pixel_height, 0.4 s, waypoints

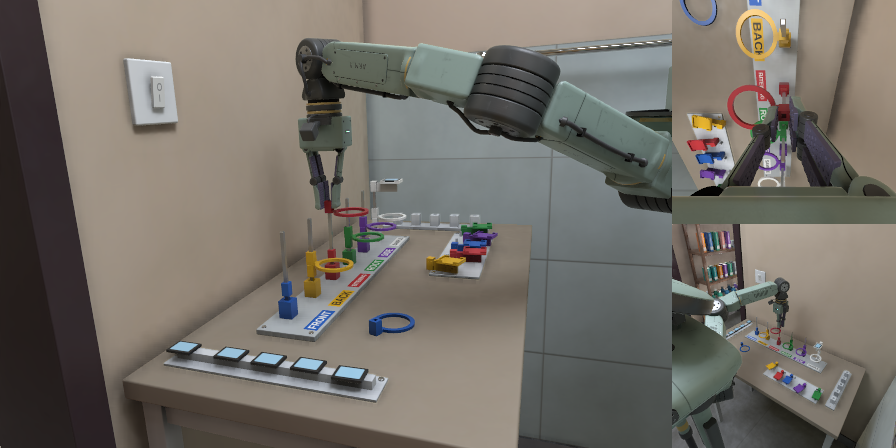R -22 160 907, 0 100 0, -93 -1 36, 13. Base. Camera 324, -1 22 97, 100 5 0

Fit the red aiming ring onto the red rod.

R330224114500501500487 B499500500
